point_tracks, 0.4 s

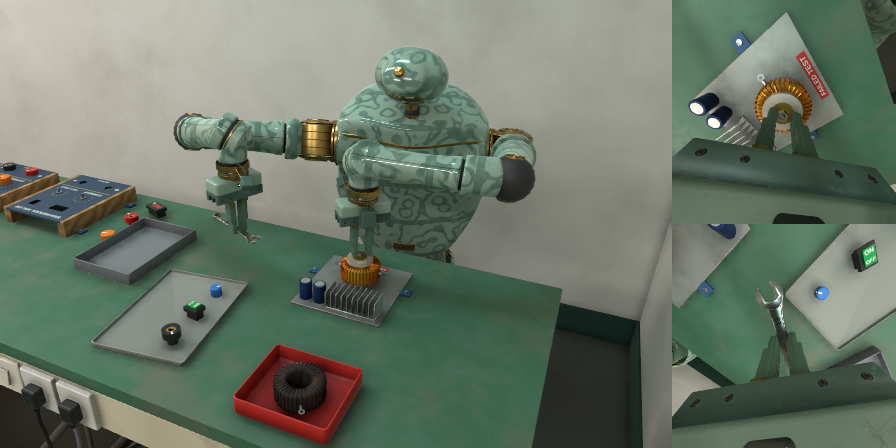R -215 5 1234, 0 89 45, -76 29 -59, 13. L 56 56 1236, -1 89 46, 96 -11 24, 20. Base. Camera 694, 0 -89 -45
0: (232.7, 174.4, 1.179)
1: (243.4, 223.1, 1.243)
2: (230.4, 227.6, 1.224)
10: (362.1, 199.0, 1.181)
11: (369.0, 247.5, 1.241)
12: (351.6, 249.8, 1.231)
base: (0.000, 0.000, 0.000)

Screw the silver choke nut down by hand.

0: (232.8, 174.3, 1.179)
1: (240.9, 223.9, 1.239)
2: (233.0, 226.6, 1.228)
10: (362.2, 198.7, 1.182)
11: (364.7, 247.8, 1.239)
12: (356.0, 248.9, 1.234)
